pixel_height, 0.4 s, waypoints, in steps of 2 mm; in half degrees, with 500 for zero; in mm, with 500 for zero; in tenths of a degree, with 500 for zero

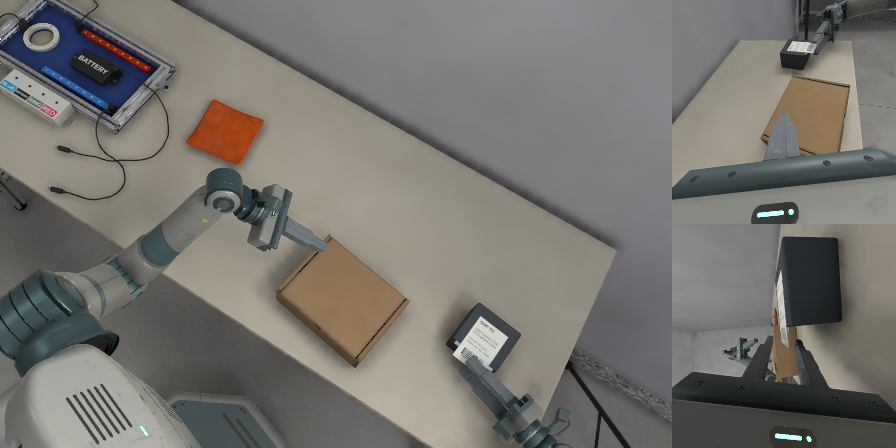R 395 1312 241, -60 17 78, -6 97 -25, 40. L 57 1216 481, 75 64 -16, -22 0 -98, 0. Base. Camera 2209, 7 91 40, 100 -8 0

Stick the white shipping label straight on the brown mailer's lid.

R468367449500500500460 L318245497501501500500 B500500500
